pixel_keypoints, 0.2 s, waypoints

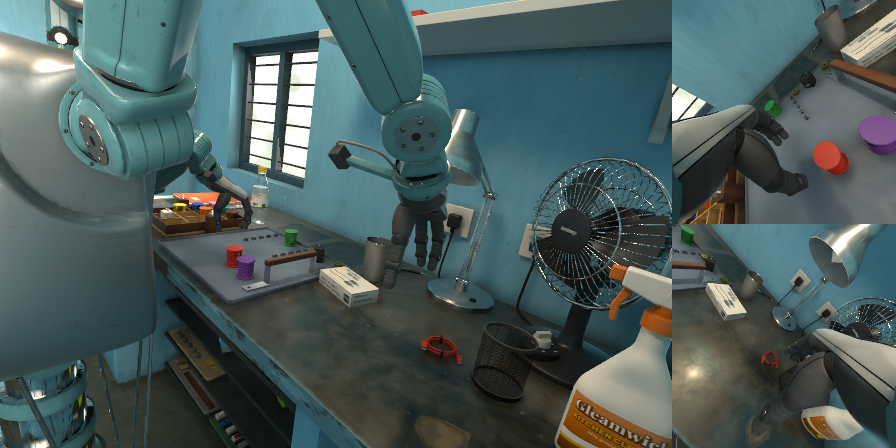R 103 64 485, -13 96 25, 60 -13 79, 96, tips 15 -12 123, 21 106 124, 4 106 125. L -278 4 918, -13 96 26, -67 11 -74, 60, tips 16 -9 124, 21 -84 125, 4 -84 126. Base. Camera 376, 13 -96 -25

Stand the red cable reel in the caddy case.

R589441500553581500588553500 L402448473386517476412513470t500500500i500501500m500500500 B500500500
